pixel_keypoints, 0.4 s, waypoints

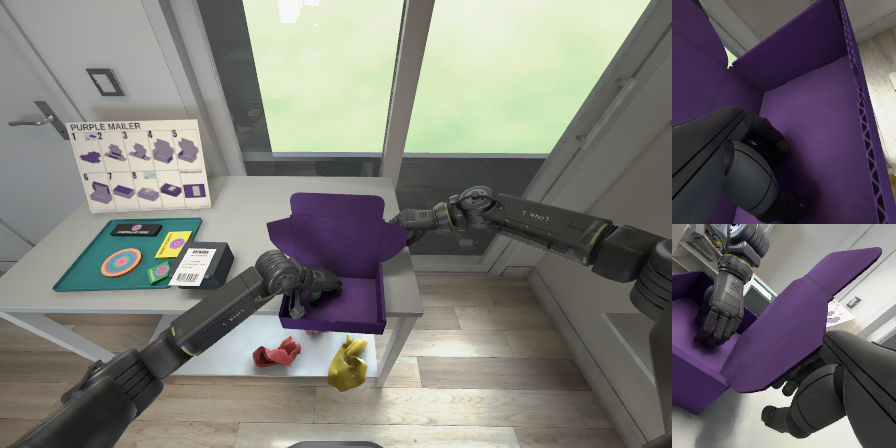R 154 45 644, -33 61 72, -92 -37 -11, 18, tips 13 22 104, 18 52 106, 3 54 105, -10 52 102, -23 53 92. L -28 195 655, -1 71 71, -88 34 -34, 45, tips 12 -11 104, 17 -68 104, 4 -69 104, -11 -71 102, -23 -72 92. Base. Head 0 45. Camera 1415, 0 -71 -71

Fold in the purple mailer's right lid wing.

R589510429563556440553548443t500506500i500495500m500493500r500497500l500497500 L487575513475623508500605513t500501500i500499500m500499501r500499500l500500500 B500500500 E500500
